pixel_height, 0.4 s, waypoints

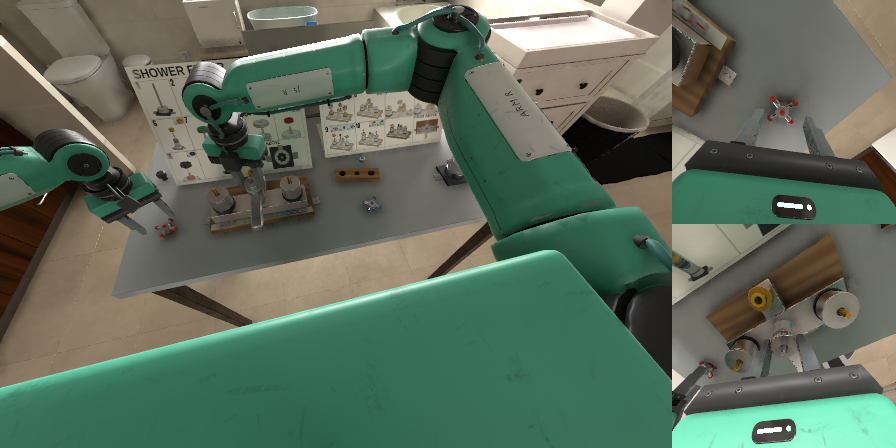R -205 407 377, 0 100 1, 99 0 -11, 37. L -449 472 304, 0 100 0, -74 0 -67, 59. Base. Camera 526, 0 85 53, 100 0 0

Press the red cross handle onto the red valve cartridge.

R250181119500488500490 L156221049 B500500500
